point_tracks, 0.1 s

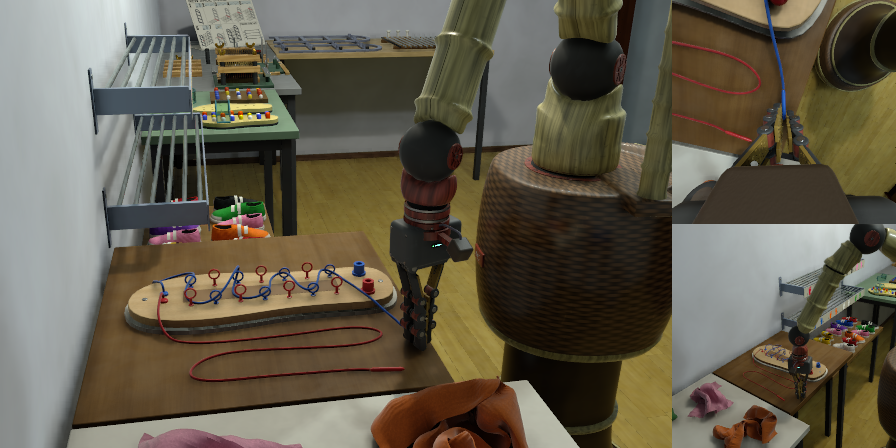R 124 160 1051, 0 93 37, 87 -18 46, 6. Camera 556, 1 -93 -37
0: (422.3, 257.0, 1.006)
1: (411.2, 332.9, 1.045)
2: (425.5, 328.5, 1.057)

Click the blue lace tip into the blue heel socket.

0: (422.6, 257.0, 1.006)
1: (407.7, 334.1, 1.042)
2: (429.3, 327.3, 1.060)
